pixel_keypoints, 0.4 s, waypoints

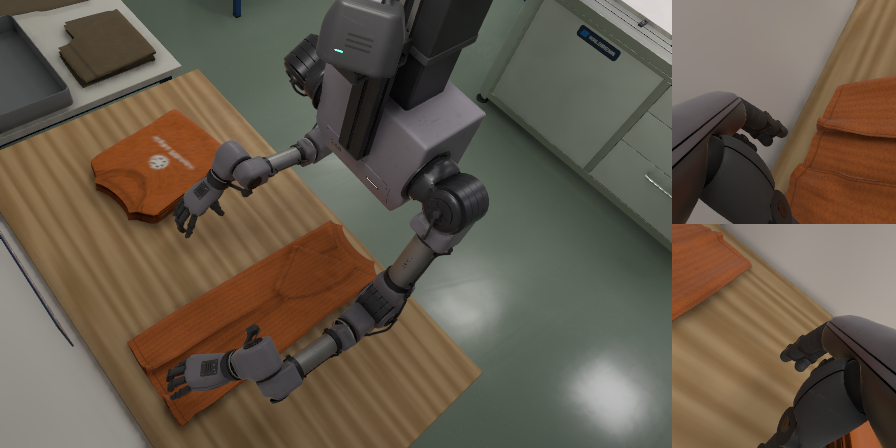R -367 -5 1452, -17 53 83, -75 47 -46, 96, tips 15 -11 123, 26 104 125, 5 105 125, -16 104 122, -39 101 104. L -317 357 1217, -31 56 77, 95 16 27, 96, tips 15 13 123, 26 -104 125, 5 -107 125, -16 -106 121, -39 -99 105. Base. Camera 1362, 16 -53 -84

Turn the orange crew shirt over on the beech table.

Rt500500500i500500500m500500500r500500500l500500500 L367713501394734504344738510t500500500i500498499m500500500l499497499 B500500500
